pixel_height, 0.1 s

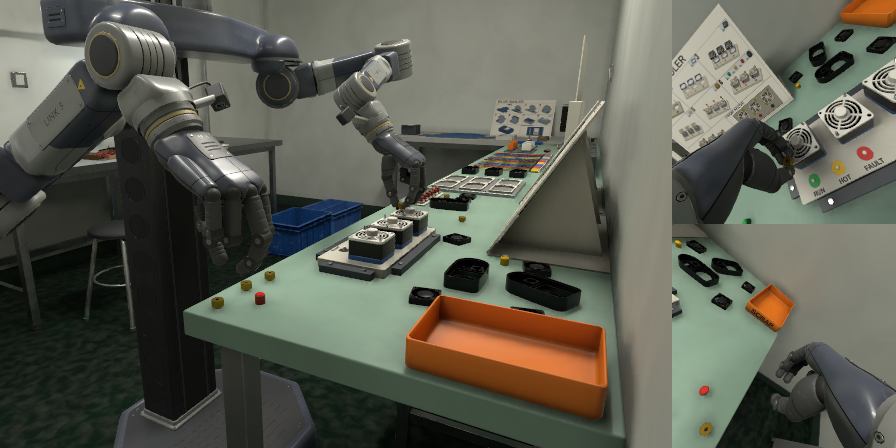R -111 167 484, 0 100 0, 88 0 -47, 23, tips 15 28 124, 24 66 126, 6 66 125, -10 40 66, -22 39 59. L 133 199 921, 0 100 1, -89 0 45, 7, tips 15 -36 124, 24 -58 125, 6 -56 124, -9 -40 60, -21 -39 54. Base. Camera 267, 0 26 97, 100 0 0

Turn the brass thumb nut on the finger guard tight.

R233256100500500500501t500500500i500500500m500500500r500500500l500500501 L400200069500546501493t501488496i498508498m500505498r499499497l500500498 B500500500
